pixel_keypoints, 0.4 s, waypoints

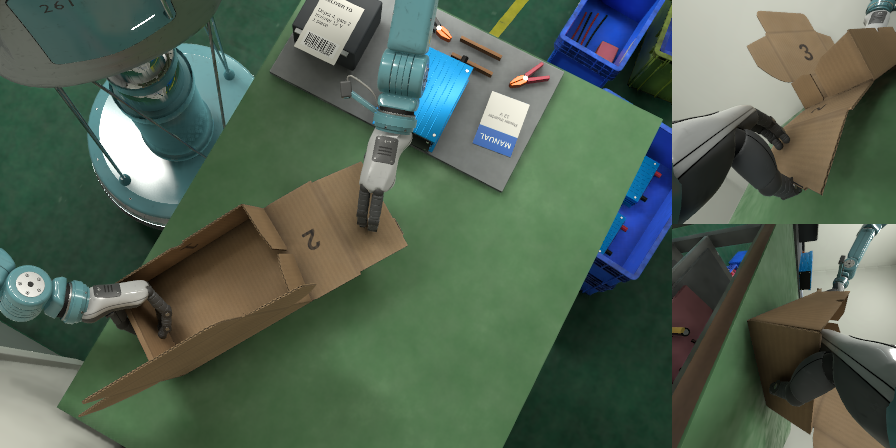R -290 172 1368, 45 69 57, 84 -55 0, 3, tips 15 33 124, 19 52 123, 5 50 124. L 54 -26 1342, -8 64 77, 17 -75 64, 52, tips 6 -9 123, 21 -75 125, 4 -75 125. Base. Camera 1408, 0 -21 -98

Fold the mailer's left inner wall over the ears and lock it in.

R286577505323655504332645505t504533485i501486493m500492496 L495422447491490442488505467t510463494i500518497m500510497 B500500500
